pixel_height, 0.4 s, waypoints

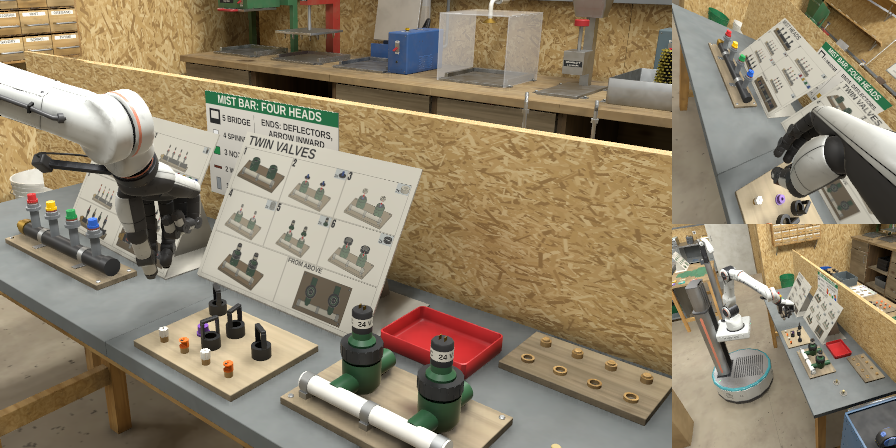R -293 449 1041, 2 100 4, 8 -4 100, 17, tips 22 47 176, 34 85 178, 9 86 178, -14 57 94, -30 56 84. Base. Camera 581, 0 35 94, 100 0 0

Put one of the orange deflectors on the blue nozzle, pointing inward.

R183305092497473501499t500500500i500500500m500500500r500500500l500500500 B500500500
